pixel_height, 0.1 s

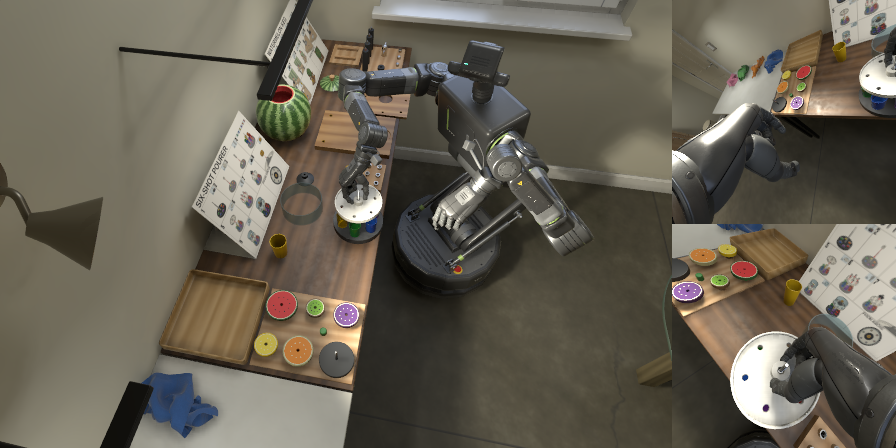R 36 1171 878, 26 92 -28, -95 19 -24, 18, tips 17 23 124, 15 67 125, 7 45 63, -10 43 56, -22 42 51. L 272 995 666, 0 100 0, 89 0 46, 33, tips 15 -13 125, 15 -80 126, 6 -43 74, -10 -41 66, -22 -39 59. Base. Camera 1314, -2 83 55, 100 3 0

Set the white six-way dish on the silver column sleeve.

R356195154500500500501t500499500i500502500m500500500r500500500l501499501 L447220319500500500501t500500500i500501500m500500500r500500499l500500500 B500500500
